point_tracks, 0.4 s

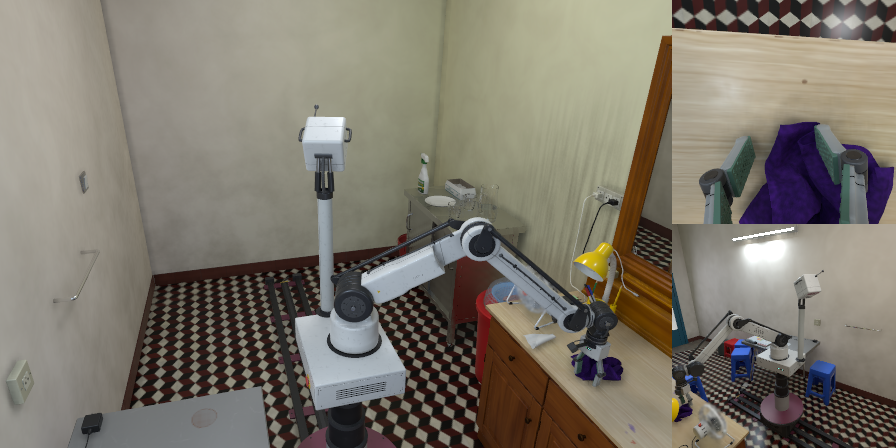R 868 527 1648, 2 92 40, -45 -35 82, 60. Base. Camera 1923, -1 -92 -40
0: (592.7, 347.2, 1.600)
1: (596.3, 382.7, 1.615)
2: (575.9, 368.6, 1.680)
base: (0.000, 0.000, 0.000)

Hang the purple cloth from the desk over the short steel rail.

0: (592.7, 347.7, 1.601)
1: (596.1, 383.1, 1.616)
2: (576.0, 369.0, 1.681)
